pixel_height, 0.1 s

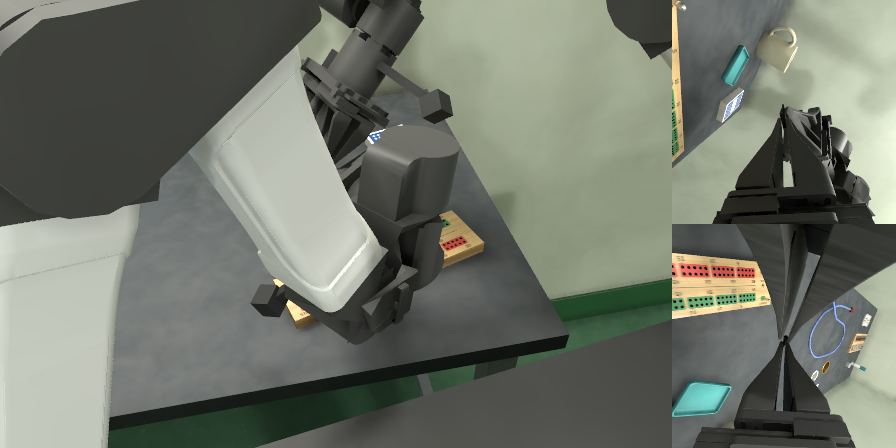R -46 365 499, -61 72 -33, -67 -69 -27, 3. L -41 366 475, -19 15 97, -57 -82 2, 6. Camera 502, -5 67 74, 100 8 0

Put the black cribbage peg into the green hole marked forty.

R319169137500500500497 L324182136500500500494
